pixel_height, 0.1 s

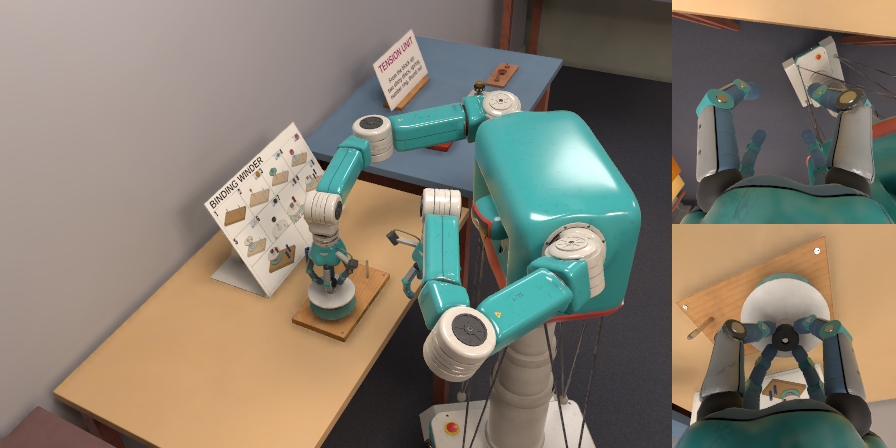R -93 1115 1182, 0 100 0, -100 0 7, 30, tips 0 -21 122, 23 0 123, 0 23 123, -20 0 123. L 121 1007 1029, -8 100 3, -36 -5 93, 69, tips 0 41 123, 41 0 123, 0 -41 123, -41 0 123. Base. Camera 1216, -4 62 78, 100 7 0

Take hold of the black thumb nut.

R329280101500458500502t500499500i500500500m500501500r496500500 L429287209500500500501t500500500m500500500r500500500 B500500500
